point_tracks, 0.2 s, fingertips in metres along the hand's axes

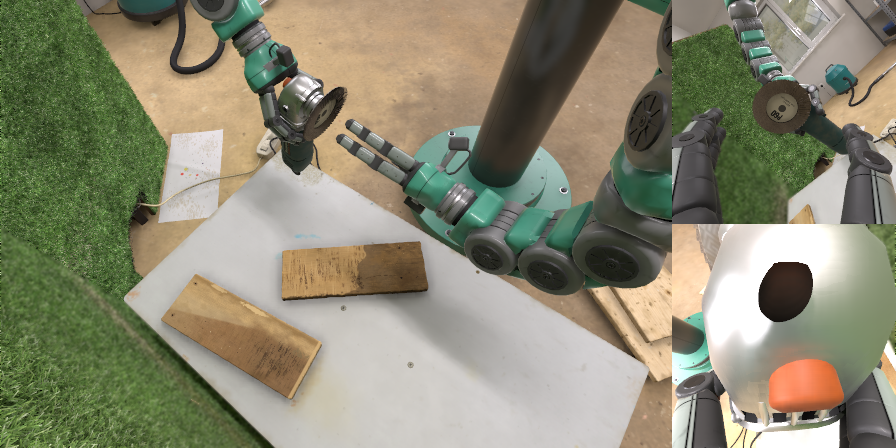R -50 -175 695, 52 75 41, -67 66 -34, 47, tips 0 -34 143, 12 29 146, -12 30 148. L 49 -128 599, -75 -61 25, 38 -10 92, 126, tips 0 75 145, 12 -74 147, -12 -74 147. Camera 856, -6 -50 -86
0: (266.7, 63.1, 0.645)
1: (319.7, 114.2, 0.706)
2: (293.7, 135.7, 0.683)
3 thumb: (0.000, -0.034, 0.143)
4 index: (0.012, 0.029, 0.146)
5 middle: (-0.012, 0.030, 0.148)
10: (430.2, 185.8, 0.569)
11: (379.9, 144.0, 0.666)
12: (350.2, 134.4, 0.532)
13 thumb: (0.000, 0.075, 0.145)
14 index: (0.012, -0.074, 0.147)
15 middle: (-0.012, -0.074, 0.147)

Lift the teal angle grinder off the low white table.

0: (266.1, 61.0, 0.642)
1: (316.3, 115.0, 0.701)
2: (295.9, 131.7, 0.683)
3 thumb: (0.000, -0.006, 0.136)
4 index: (0.012, 0.004, 0.138)
5 middle: (-0.012, -0.003, 0.134)
10: (423.7, 183.9, 0.578)
11: (372.4, 142.7, 0.672)
12: (347.6, 130.1, 0.534)
13 thumb: (0.000, 0.070, 0.145)
14 index: (0.012, -0.069, 0.147)
15 middle: (-0.012, -0.069, 0.147)
